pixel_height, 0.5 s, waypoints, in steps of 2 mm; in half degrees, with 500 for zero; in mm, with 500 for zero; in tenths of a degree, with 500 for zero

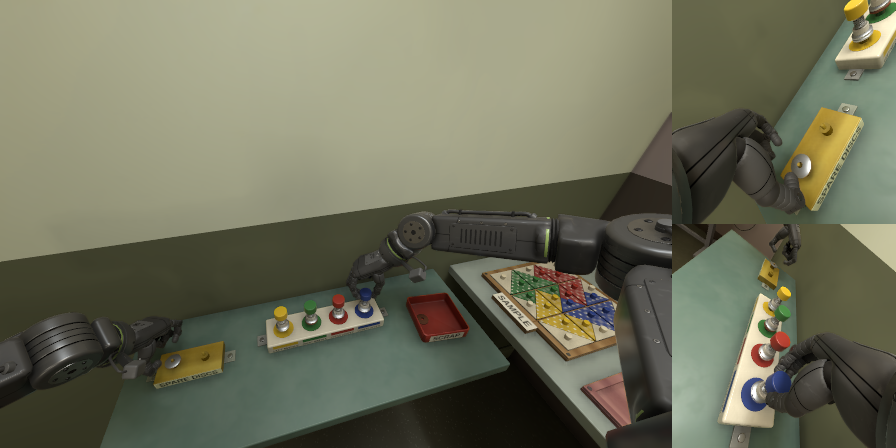R 69 474 413, 3 100 0, -99 3 12, 21, tips 13 22 105, 20 56 105, 6 56 105, -9 35 47, -18 35 43. L -330 505 287, 0 100 0, -14 0 -99, 23, tips 13 -14 90, 14 -64 92, 5 -37 62, -8 -34 55, -18 -33 50. Base. Camera 1322, 0 56 83, 100 0 0

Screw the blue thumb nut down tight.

R364292424501624502485t501516495i499493498m500492497r500500500l500500500 L167352409500500500501t500501500i500500500m500500499r500500500l500500500 B500500500
